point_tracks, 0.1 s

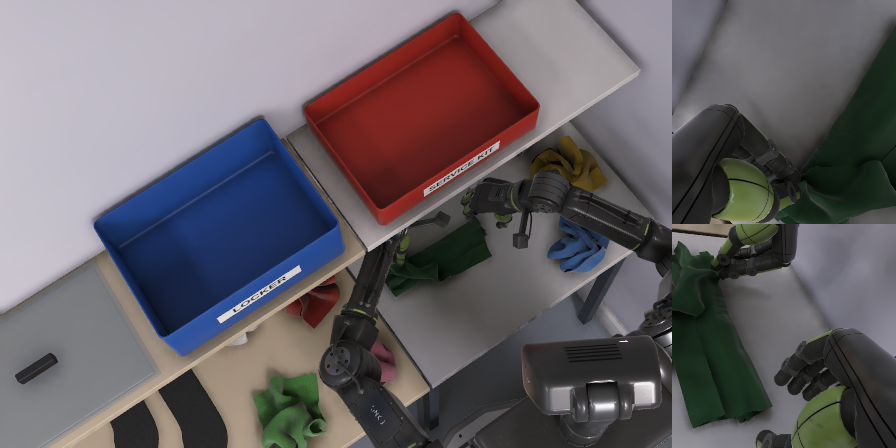R 313 -9 1972, 10 36 93, -92 -32 22, 41, tips 15 18 125, 21 75 125, 4 75 125, -13 76 122, -28 78 109. L 136 69 2003, 14 73 67, 8 67 -74, 0, tips 14 -40 125, 20 -52 126, 5 -45 124, -12 -47 122, -27 -49 109. Base. Camera 1932, -10 -37 -92
0: (488.9, 196.2, 1.860)
1: (499.9, 223.1, 1.965)
2: (471.6, 213.8, 1.978)
3: (0.015, 0.018, 0.125)
4: (0.021, 0.075, 0.125)
5: (0.004, 0.075, 0.125)
6: (-0.013, 0.076, 0.122)
7: (-0.028, 0.078, 0.109)
10: (393.9, 214.1, 1.922)
11: (400.1, 258.9, 1.996)
12: (398.9, 252.3, 2.011)
13: (0.014, -0.040, 0.125)
14: (0.020, -0.052, 0.126)
15: (0.005, -0.045, 0.124)
16: (-0.012, -0.047, 0.122)
17: (-0.027, -0.049, 0.109)
base: (0.000, 0.000, 0.000)

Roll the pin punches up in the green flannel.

0: (488.9, 196.2, 1.860)
1: (499.8, 223.1, 1.965)
2: (471.7, 213.8, 1.978)
10: (393.8, 214.6, 1.920)
11: (400.1, 259.2, 1.994)
12: (398.8, 252.5, 2.009)
13: (0.018, -0.068, 0.112)
14: (0.019, -0.034, 0.119)
15: (0.005, -0.039, 0.121)
17: (-0.028, -0.049, 0.109)
